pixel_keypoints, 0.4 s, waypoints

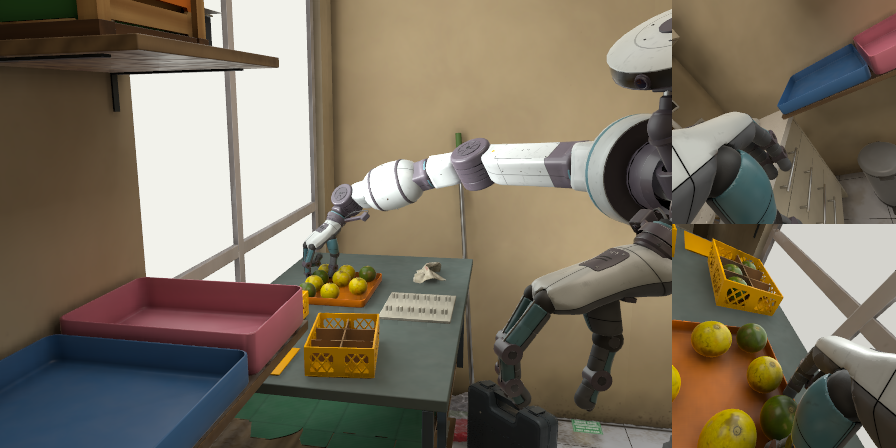R -50 157 1958, -1 98 18, -85 9 -53, 36, tips 22 19 153, 22 96 155, 9 55 92. L 227 172 659, -18 97 15, 97 15 21, 59, tips 21 -18 154, 34 -97 155, 9 -98 155. Base. Camera 574, -2 -98 -19

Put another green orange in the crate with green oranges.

R483517500490572499477574501t500504500i500496500m500500500 L741579500749749501677737499t500500500i500499500 B500500500
